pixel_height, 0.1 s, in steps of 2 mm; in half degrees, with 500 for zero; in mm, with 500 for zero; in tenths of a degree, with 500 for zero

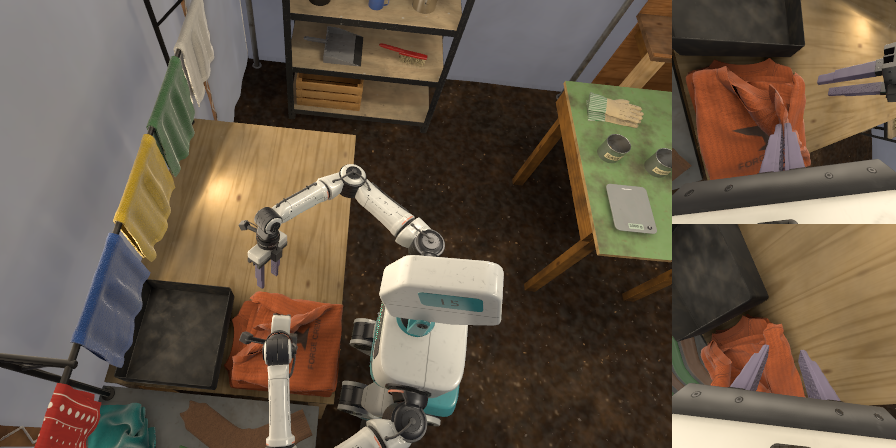R -144 1379 502, -6 95 -32, 59 29 75, 56. L -87 1318 323, -4 90 43, 7 -43 90, 4. Base. Camera 2304, 5 89 45, 100 -6 0

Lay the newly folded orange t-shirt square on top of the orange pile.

R266281461506488504496 L280328493500500500497 B500500500
